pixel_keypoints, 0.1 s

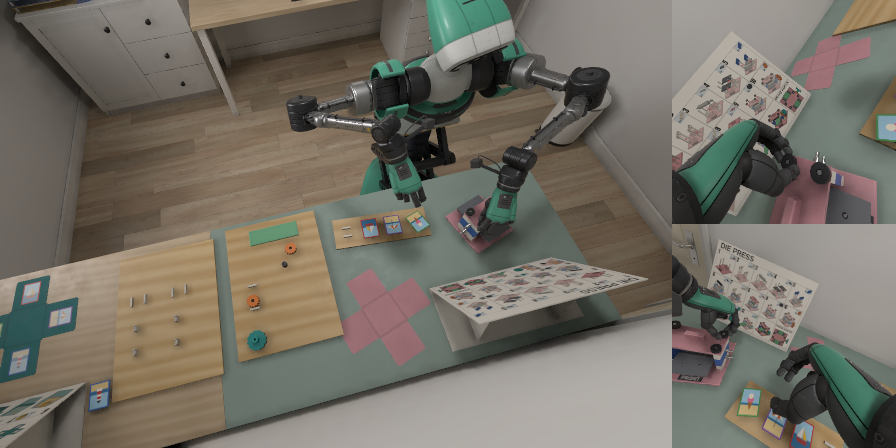R 232 -90 931, 33 33 88, 25 87 -42, 31, tips 15 24 124, 24 70 126, 6 69 125, -10 41 65, -21 39 59. L 453 -1 981, 5 43 90, 26 -88 40, 14, tips 23 -32 123, 24 -63 124, 5 -60 123, -10 -41 57, -21 -40 52. Base. Camera 1021, -4 -43 -90

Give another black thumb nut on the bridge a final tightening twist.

R573425500575444498580462502t500500500i500500500m500500500r500500500l499500500 L662471500646495497644503503t493468485i497517494m500510495r500499499l500500500 B500500500
